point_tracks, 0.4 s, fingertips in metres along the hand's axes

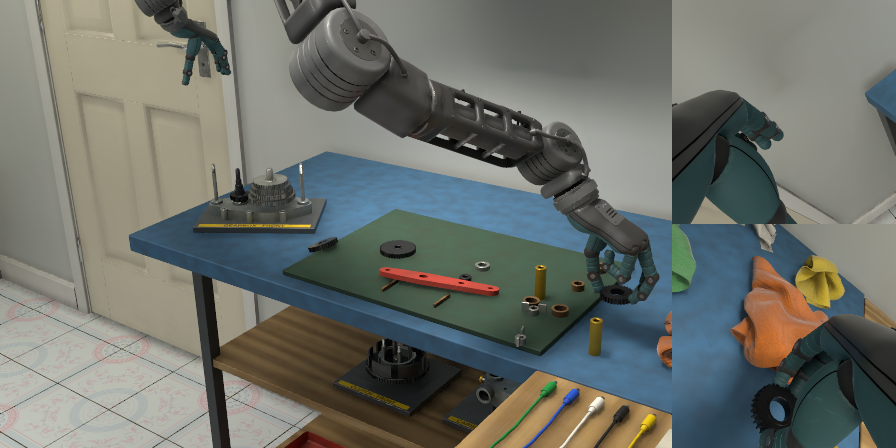R 406 93 1307, 6 93 37, 82 17 -55, 38, tips 15 20 124, 24 73 125, 6 73 125, -10 42 56. L -299 -344 2085, 5 92 39, -70 31 -65, 96, tips 15 12 123, 21 -106 124, 4 -106 125, -13 -107 122. Base. Camera 1473, -5 -92 -38
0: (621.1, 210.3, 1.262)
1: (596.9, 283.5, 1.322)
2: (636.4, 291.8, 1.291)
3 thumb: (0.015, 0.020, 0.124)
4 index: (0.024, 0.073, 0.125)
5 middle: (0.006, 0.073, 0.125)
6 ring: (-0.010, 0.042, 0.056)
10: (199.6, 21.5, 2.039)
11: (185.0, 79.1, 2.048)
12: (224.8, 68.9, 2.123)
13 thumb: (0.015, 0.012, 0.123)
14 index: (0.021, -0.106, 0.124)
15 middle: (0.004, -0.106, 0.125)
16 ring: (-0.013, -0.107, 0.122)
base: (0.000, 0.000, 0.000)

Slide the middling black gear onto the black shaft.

0: (555.5, 171.2, 1.310)
1: (538.5, 245.8, 1.363)
2: (567.7, 248.0, 1.349)
3 thumb: (0.017, 0.044, 0.118)
4 index: (0.022, 0.061, 0.123)
5 middle: (0.006, 0.062, 0.121)
6 ring: (-0.010, 0.041, 0.057)
10: (199.5, 21.6, 2.039)
11: (184.9, 79.3, 2.048)
12: (224.7, 69.0, 2.123)
